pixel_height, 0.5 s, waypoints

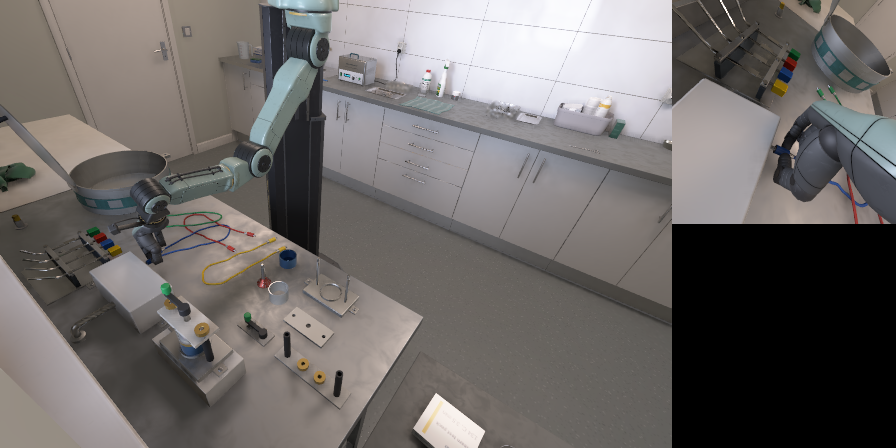R -494 707 714, 14 97 -20, -68 24 69, 0, tips 22 43 127, 25 68 130, 8 54 76, -13 52 68. Base. Camera 745, 4 59 80, 100 -7 0

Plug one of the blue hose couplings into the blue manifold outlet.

R151263038501500499500t506527484i506472479m500500501r500499500 B500500500
